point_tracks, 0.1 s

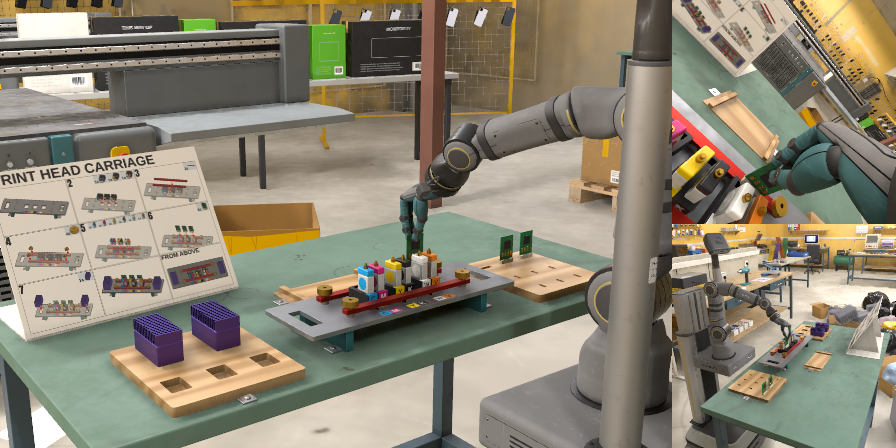R 139 19 1556, -3 93 36, -54 -32 78, 0, tips 12 35 104, 19 45 105, 4 44 105. Base. Camera 1390, -1 -97 -26
0: (417.1, 169.7, 1.512)
1: (415.9, 235.3, 1.548)
2: (409.2, 231.7, 1.563)
3: (0.012, 0.035, 0.104)
4: (0.019, 0.045, 0.105)
5: (0.004, 0.044, 0.105)
base: (0.000, 0.000, 0.000)

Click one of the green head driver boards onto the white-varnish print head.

0: (416.5, 170.5, 1.514)
1: (415.9, 236.1, 1.549)
2: (408.8, 232.6, 1.564)
3: (0.014, 0.050, 0.098)
4: (0.018, 0.037, 0.102)
5: (0.004, 0.038, 0.101)
